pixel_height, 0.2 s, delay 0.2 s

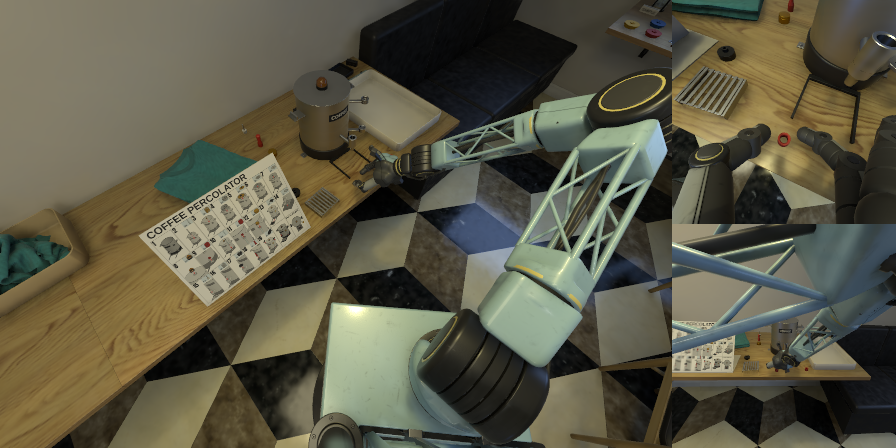R 95 867 712, -63 70 35, 45 -4 89, 35, tips 0 -30 176, 30 123 158, 0 28 178, -30 125 157. Base. Camera 926, 0 86 51, 100 0 0

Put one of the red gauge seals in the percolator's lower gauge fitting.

R360176057501501500499t500500500i500503498m500500500r500500500 B500500500
